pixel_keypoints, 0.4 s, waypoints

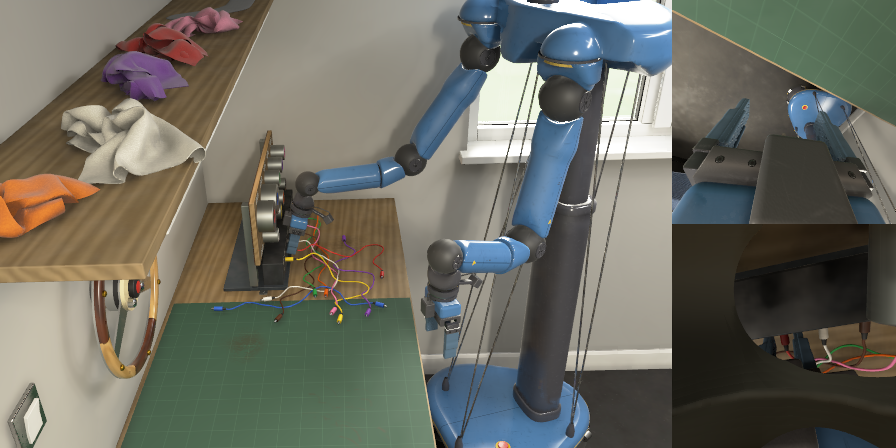R -137 72 2071, -24 85 46, 0 -48 88, 27. L 241 265 1538, 3 88 48, -27 -45 85, 94. Base. Camera 1958, -3 -88 -48

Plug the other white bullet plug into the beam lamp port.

R476475489467530490467518490 L605605500 B500500500
